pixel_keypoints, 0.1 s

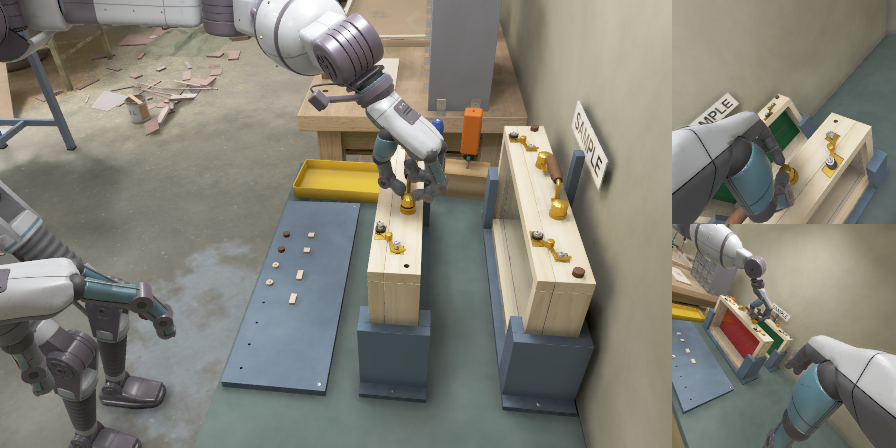R -253 133 563, 33 67 67, 88 -48 4, 119, tips 21 -14 152, 30 130 154, 6 130 155. L 122 -47 873, 5 78 62, -88 -26 40, 2, tips 24 -42 134, 26 -75 135, 9 -54 92. Base. Camera 783, -6 -78 -62

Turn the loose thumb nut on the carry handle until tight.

R184585500t500500500 L573361500564456497580457502t500501500i500500500m500500500 B500500500
